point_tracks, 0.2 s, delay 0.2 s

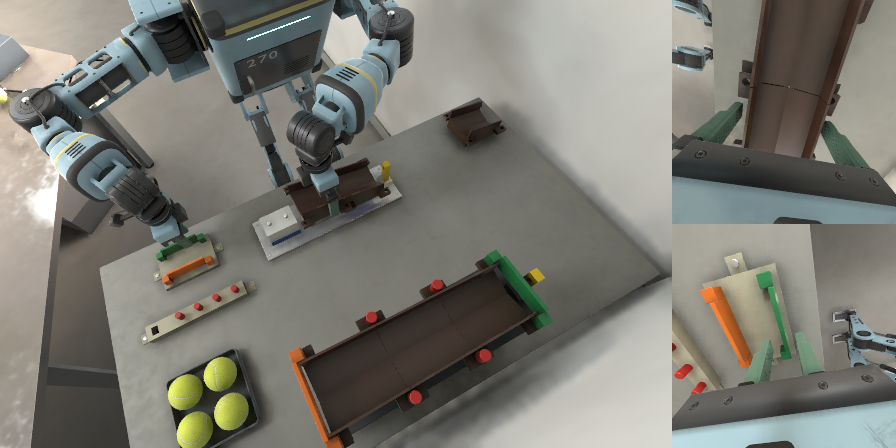R -378 32 847, 8 45 89, -44 -78 44, 32. L -31 -76 827, 7 45 89, 45 78 -43, 110. Base. Camera 794, -7 -46 -89
0: (157.5, 213.0, 0.741)
1: (186.2, 244.5, 0.836)
2: (181.1, 227.7, 0.859)
10: (316.0, 161.6, 0.720)
11: (334.1, 212.0, 0.799)
12: (310.9, 172.5, 0.855)
base: (0.000, 0.000, 0.000)

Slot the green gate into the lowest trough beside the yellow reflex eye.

0: (162.6, 217.5, 0.759)
1: (190.0, 247.8, 0.854)
2: (184.8, 231.4, 0.877)
10: (316.0, 161.3, 0.719)
11: (334.0, 211.8, 0.799)
12: (310.8, 172.2, 0.854)
